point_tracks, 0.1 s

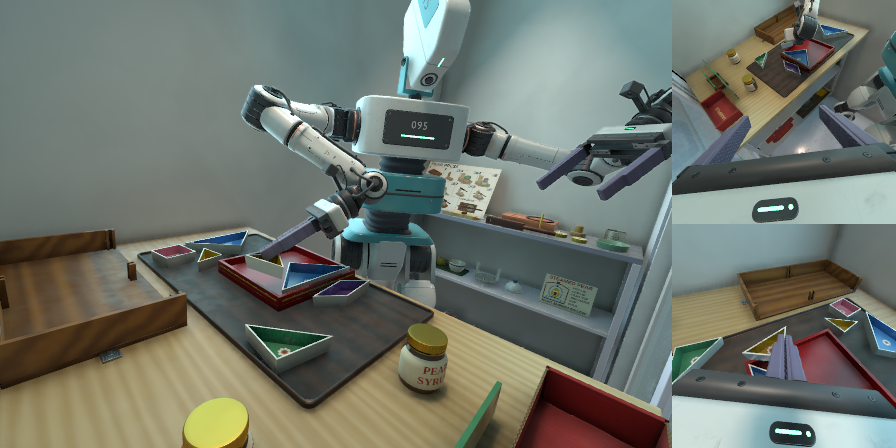R -139 59 638, -84 52 -16, -29 -18 94, 1. L 464 -74 620, -79 61 2, -16 -24 96, 128. Camera 321, 9 -96 -25
0: (316.5, 220.9, 0.657)
1: (266.8, 253.3, 0.628)
2: (265.9, 250.6, 0.648)
10: (620.2, 147.9, 0.617)
11: (541.3, 181.4, 0.691)
12: (607.9, 190.8, 0.549)

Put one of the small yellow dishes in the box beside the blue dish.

0: (320.6, 220.2, 0.691)
1: (272.4, 248.6, 0.675)
2: (272.8, 246.3, 0.695)
10: (620.2, 147.9, 0.617)
11: (541.3, 181.4, 0.691)
12: (608.0, 190.8, 0.549)
